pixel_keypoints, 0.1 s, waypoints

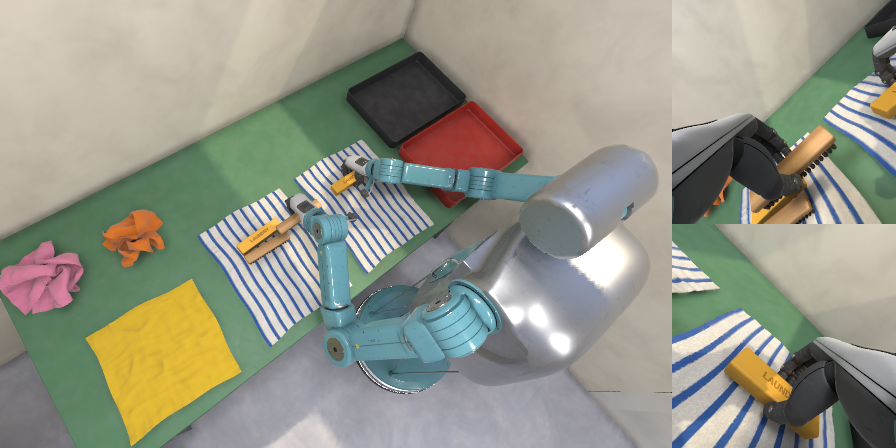R 49 -155 1285, -16 35 92, -61 -77 19, 32, tips 15 20 125, 21 67 126, 4 68 125. L -105 -26 1106, -21 28 94, 59 80 -11, 26, tips 15 -26 124, 21 -67 125, 4 -66 126. Base. Camera 1939, 13 -39 -91

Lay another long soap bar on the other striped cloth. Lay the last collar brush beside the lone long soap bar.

R521405506516437507510425504t501517496i499489497m500495498 L469465499467492500461479499t501485496i500509497m500506497 B500499500
